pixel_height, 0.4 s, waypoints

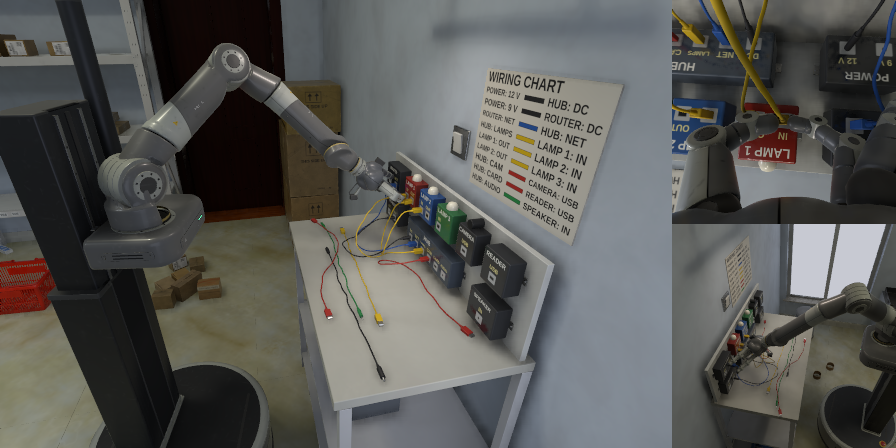R 217 495 1191, 79 60 11, -16 3 99, 10, tips 0 -19 156, 30 128 154, 0 14 159, -30 128 154. Camera 671, 0 45 89, 100 1 0

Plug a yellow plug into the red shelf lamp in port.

R402196175500501500490t500506499i500501499m500490495r500498502
